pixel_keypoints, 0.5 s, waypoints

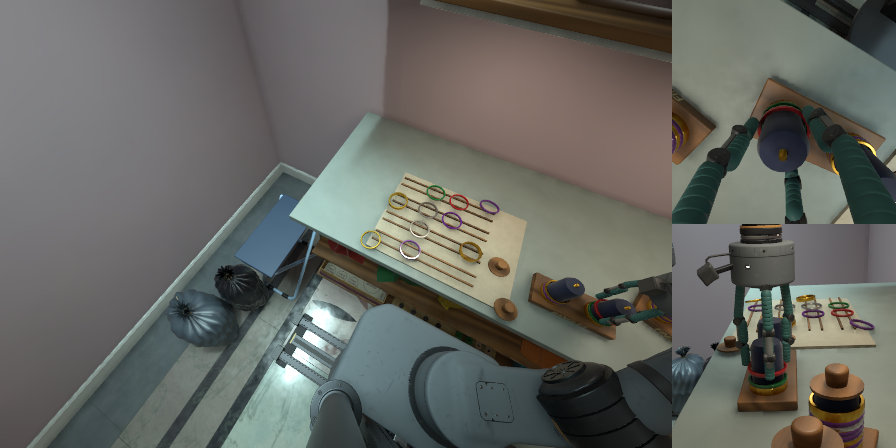R 751 236 689, 0 50 87, -76 56 -33, 67. Base. Camera 788, 0 -49 -87

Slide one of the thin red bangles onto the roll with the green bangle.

R816614519775615514763644519 B500500500
